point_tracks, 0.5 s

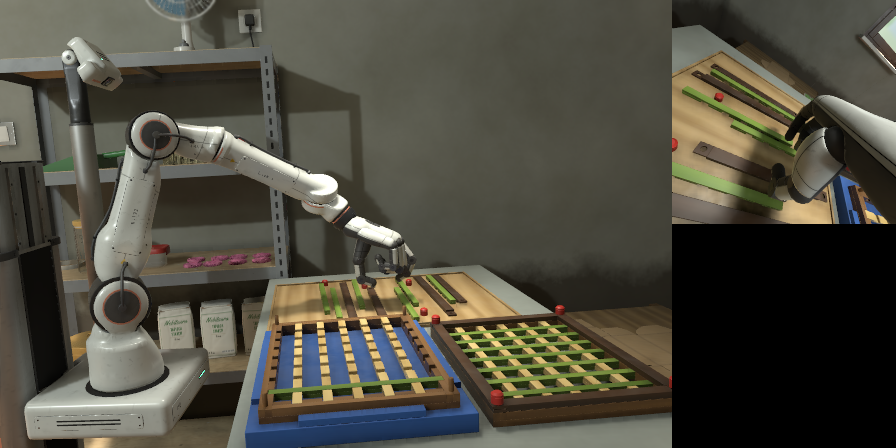R 132 154 1368, 15 98 14, 99 -14 -8, 29, tips 23 30 160, 24 99 157, 9 62 105, -14 57 94, -30 55 85. Base. Camera 1171, -6 -99 -14
0: (379.6, 237.6, 1.351)
1: (376.8, 284.5, 1.371)
2: (395.8, 281.9, 1.366)
3: (0.023, 0.030, 0.160)
4: (0.024, 0.099, 0.157)
5: (0.009, 0.062, 0.105)
6: (-0.014, 0.057, 0.094)
7: (-0.030, 0.055, 0.085)
base: (0.000, 0.000, 0.000)

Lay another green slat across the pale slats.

0: (369.8, 235.5, 1.390)
1: (369.3, 280.7, 1.408)
2: (380.9, 279.3, 1.407)
3: (0.024, 0.043, 0.155)
4: (0.025, 0.085, 0.157)
5: (0.009, 0.061, 0.105)
7: (-0.030, 0.056, 0.084)
